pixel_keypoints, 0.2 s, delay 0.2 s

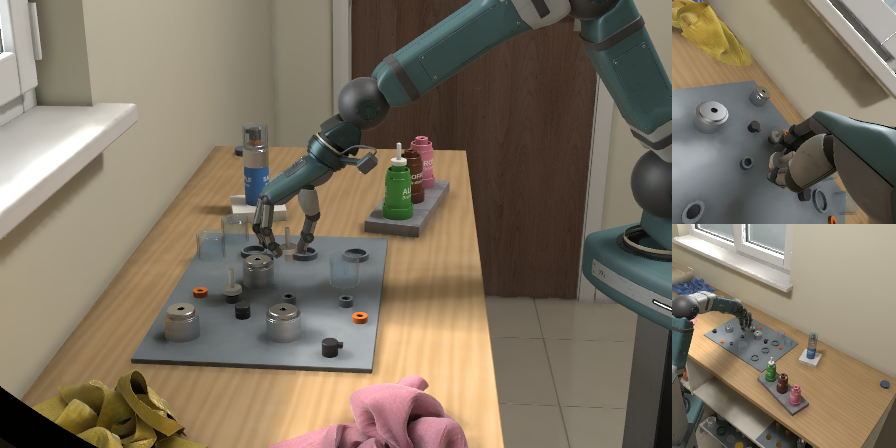R -69 32 1387, 0 93 36, -99 5 -12, 21, tips 15 29 124, 24 65 125, 6 65 125. Base. Camera 1411, -1 -94 -35

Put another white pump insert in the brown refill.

R462349551471461547455461551t501513496i499492498m500495498 B500500500
